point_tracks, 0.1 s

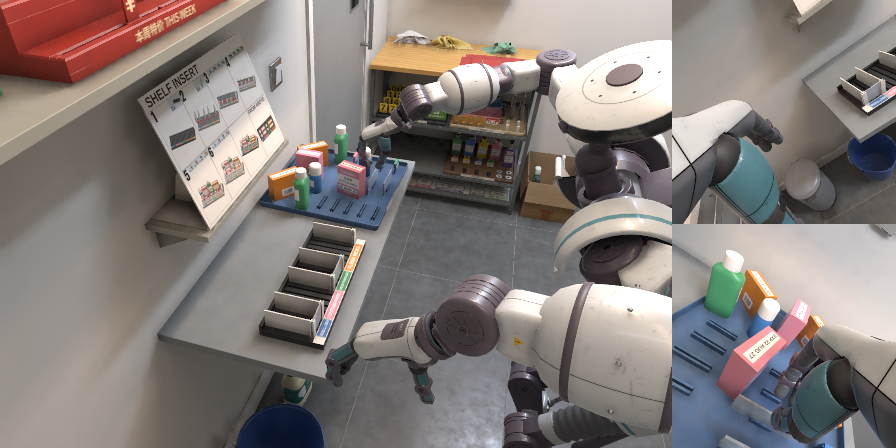R 123 -201 1710, 0 80 60, -94 -21 27, 12, tips 21 42 153, 30 74 155, 6 75 154. L 75 255 837, 0 80 61, 95 20 -26, 119, tips 22 14 152, 30 -130 154, 6 -130 154. Base. Camera 972, 0 -80 -61
0: (374.3, 129.0, 1.638)
1: (377.2, 162.9, 1.706)
2: (367.8, 161.2, 1.715)
3: (0.021, 0.042, 0.153)
4: (0.030, 0.074, 0.155)
5: (0.006, 0.075, 0.154)
10: (386.1, 331.5, 0.764)
11: (424.4, 393.4, 0.819)
12: (340.9, 369.7, 0.855)
13: (0.022, 0.014, 0.152)
14: (0.030, -0.130, 0.154)
15: (0.006, -0.130, 0.154)
base: (0.000, 0.000, 0.000)

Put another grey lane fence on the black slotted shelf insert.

0: (374.1, 136.0, 1.652)
1: (376.8, 169.4, 1.720)
2: (367.7, 167.6, 1.728)
4: (0.030, 0.075, 0.155)
5: (0.006, 0.074, 0.154)
10: (385.9, 331.6, 0.764)
11: (424.3, 393.4, 0.819)
12: (340.8, 369.7, 0.855)
